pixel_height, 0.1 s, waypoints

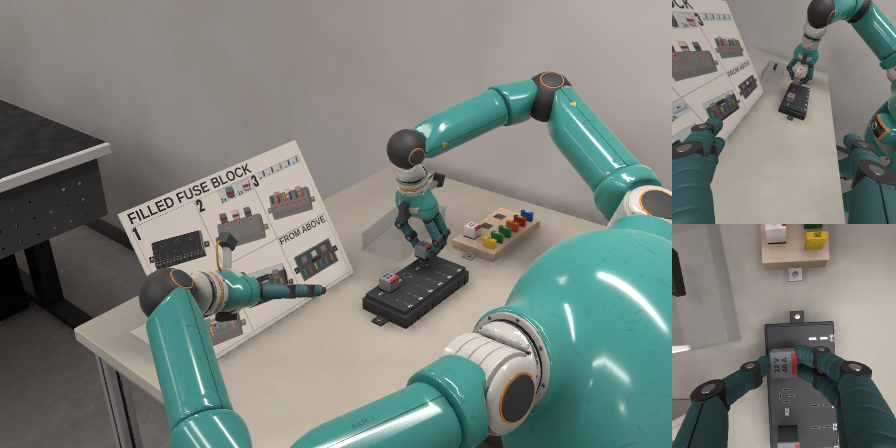R 150 734 1280, 17 97 19, 75 0 -67, 22, tips 0 -20 144, 12 19 146, -12 19 146. L -116 619 964, 51 44 74, 86 -19 -47, 126, tips 0 75 145, 12 -74 147, -12 -74 147. Base. Camera 814, -2 47 88, 100 4 0

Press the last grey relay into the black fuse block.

R424247075501501499486t500520491i500484494m500484494 B500500500
